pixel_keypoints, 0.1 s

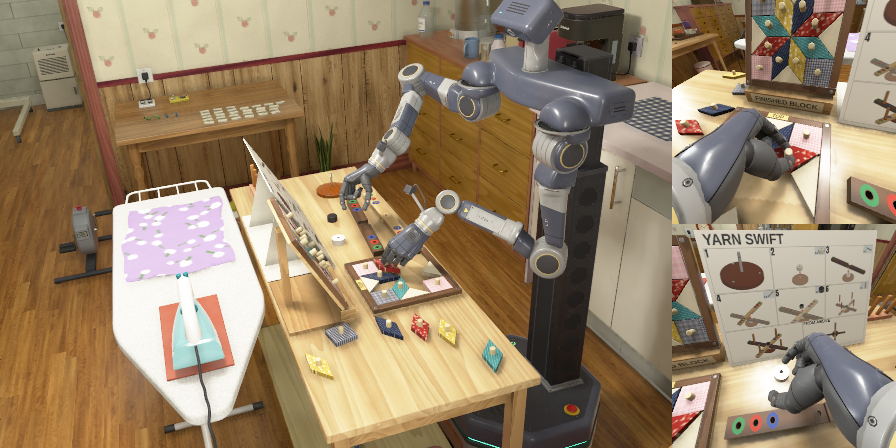R 56 -54 1999, -7 99 -11, -97 -4 23, 31, tips 15 15 124, 15 78 125, 6 43 74, -10 40 66, -22 39 59. L 143 101 1846, -38 62 69, 63 -37 68, 3, tips 15 -33 124, 16 -56 125, 7 -45 62, -10 -43 56, -22 -42 51. Base. Camera 1010, -7 -88 -47

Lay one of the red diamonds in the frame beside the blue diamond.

R520414500526472499507471500t500500500m500500499r500500499l500500499 L568514503550551501547554504t501487496i502513495m500500500r500500500l500500500
